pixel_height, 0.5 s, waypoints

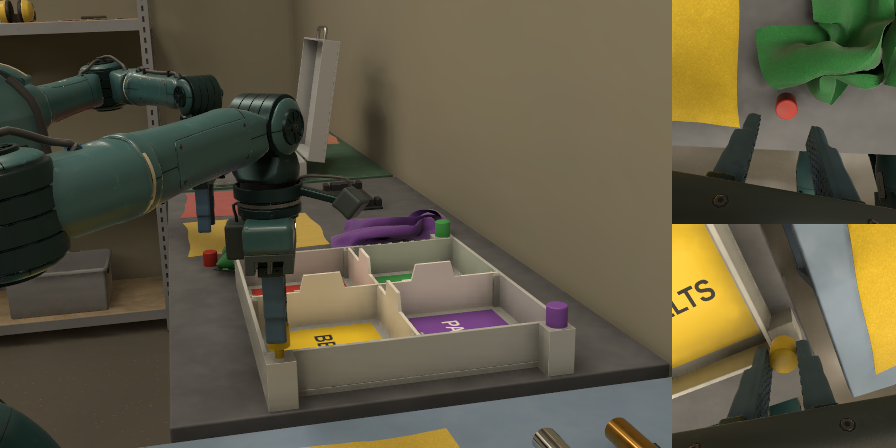R -73 311 781, 0 100 0, 2 0 -100, 23. L -227 325 1293, -1 100 0, 2 0 -100, 42. Base. Camera 401, -1 25 97, 100 4 0

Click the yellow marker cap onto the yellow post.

R277339074501500500478 L206221075 B500500500
